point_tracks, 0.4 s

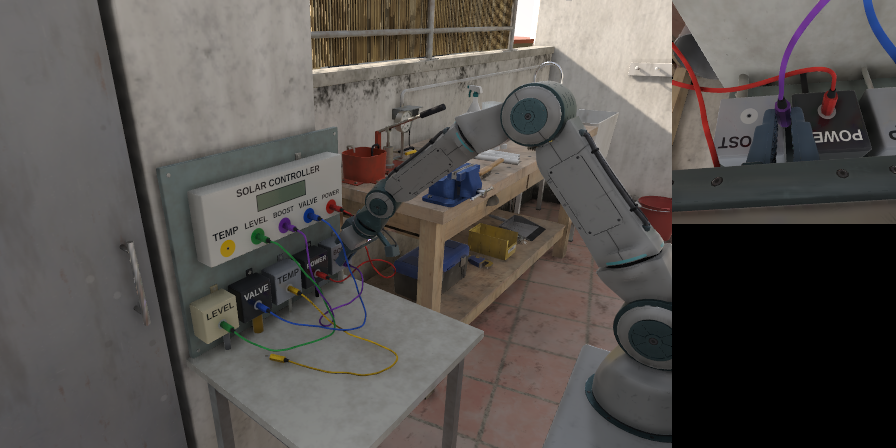R 19 86 1147, -39 63 67, -67 31 -68, 12. Base. Camera 637, -3 -92 -38
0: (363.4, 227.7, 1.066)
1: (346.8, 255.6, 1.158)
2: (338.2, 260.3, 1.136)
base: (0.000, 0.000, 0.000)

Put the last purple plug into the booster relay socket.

0: (372.8, 230.9, 1.095)
1: (354.4, 258.7, 1.183)
2: (349.3, 261.7, 1.169)
base: (0.000, 0.000, -0.001)
